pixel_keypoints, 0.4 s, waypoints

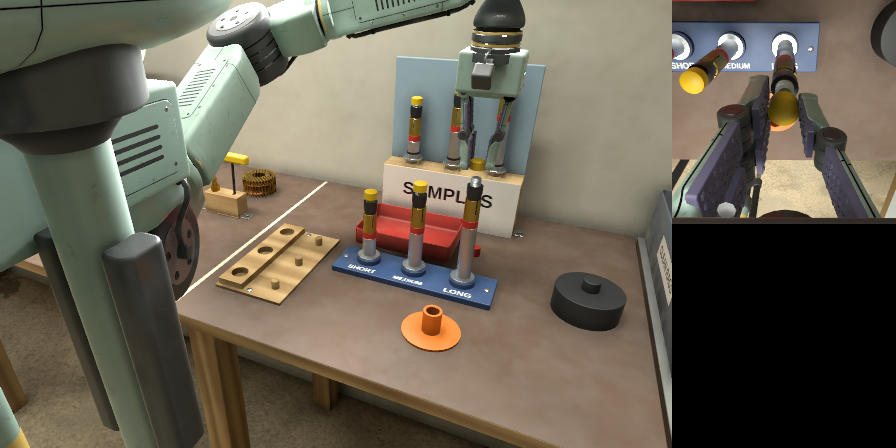R 212 -101 699, 0 88 47, 90 20 -38, 20. Base. Camera 1236, -1 -88 -47

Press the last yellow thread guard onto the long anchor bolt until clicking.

R651294518633414511647418522 B500500500
